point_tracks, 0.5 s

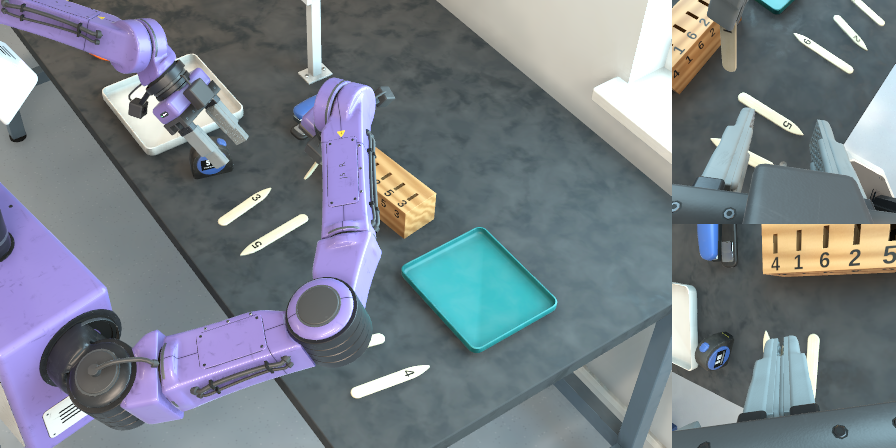R -18 -112 1771, -15 23 96, 72 69 -6, 3. L -168 -120 1747, 63 71 30, -46 66 -60, 50. Camera 2189, 0 -68 -74
0: (334.6, 128.0, 1.655)
1: (318.4, 147.0, 1.771)
2: (328.8, 157.0, 1.770)
10: (175.2, 88.7, 1.711)
11: (215.5, 160.3, 1.726)
12: (238.5, 132.7, 1.768)

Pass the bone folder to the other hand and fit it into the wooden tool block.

0: (327.4, 89.1, 1.701)
1: (337.1, 125.5, 1.812)
2: (345.6, 132.4, 1.803)
10: (161.4, 78.6, 1.715)
11: (201.3, 150.4, 1.731)
12: (224.8, 123.1, 1.772)
